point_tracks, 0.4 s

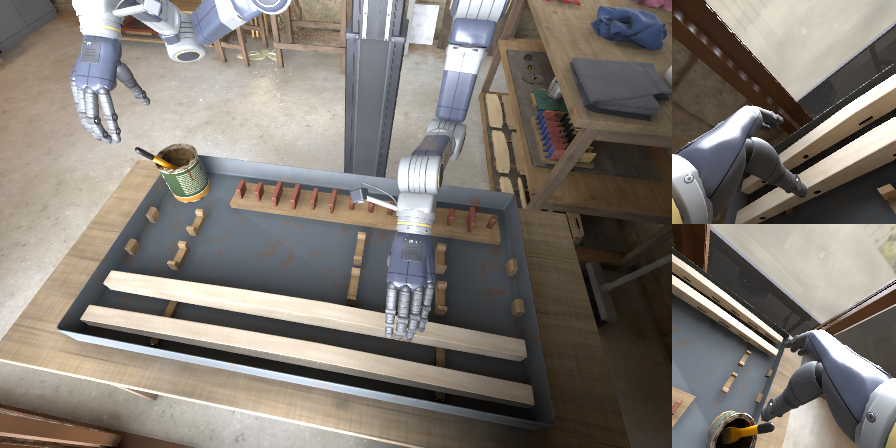R -403 -208 662, 1 59 80, -19 79 -58, 96, tips 15 -12 123, 21 106 124, 4 106 125, -13 107 122, -28 104 102. L 106 146 614, -2 82 57, 18 -56 81, 96, tips 15 12 123, 21 -106 124, 4 -106 125, -13 -107 122, -28 -104 102. Base. Camera 744, -1 -59 -80
0: (92.3, 55.3, 0.565)
1: (143.7, 99.1, 0.695)
2: (111.5, 135.4, 0.628)
3: (0.015, -0.012, 0.123)
4: (0.021, 0.106, 0.124)
5: (0.004, 0.106, 0.125)
6: (-0.013, 0.107, 0.122)
7: (-0.028, 0.104, 0.102)
10: (402.6, 252.4, 0.546)
11: (394.9, 281.4, 0.661)
12: (392.0, 329.7, 0.567)
13: (0.015, 0.012, 0.123)
14: (0.021, -0.106, 0.124)
15: (0.004, -0.106, 0.125)
16: (-0.013, -0.107, 0.122)
17: (-0.028, -0.104, 0.102)
base: (0.000, 0.000, 0.000)

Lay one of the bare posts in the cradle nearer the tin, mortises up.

0: (92.3, 55.3, 0.565)
1: (143.8, 99.0, 0.695)
2: (111.6, 135.4, 0.628)
10: (406.1, 256.1, 0.558)
11: (396.1, 282.9, 0.675)
12: (394.0, 330.9, 0.581)
